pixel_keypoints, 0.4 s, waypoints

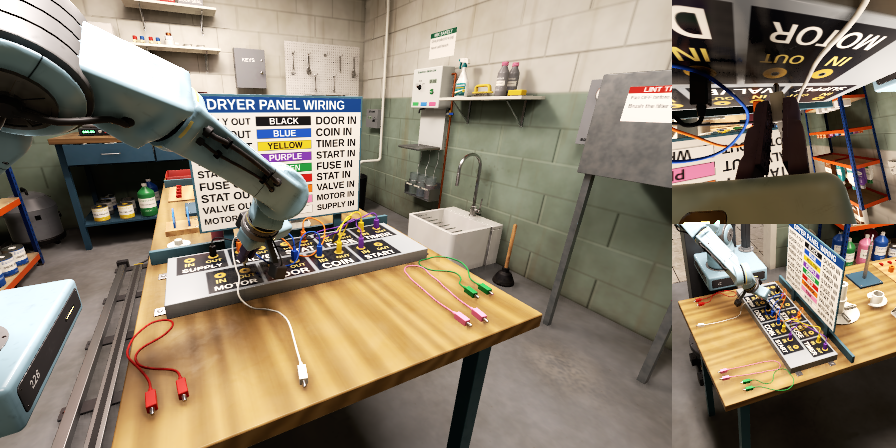R -187 64 645, -48 62 62, -61 27 -74, 11. Base. Camera 358, 1 -94 -35

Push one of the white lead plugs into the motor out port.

R428498507412549500404554512 B500500500
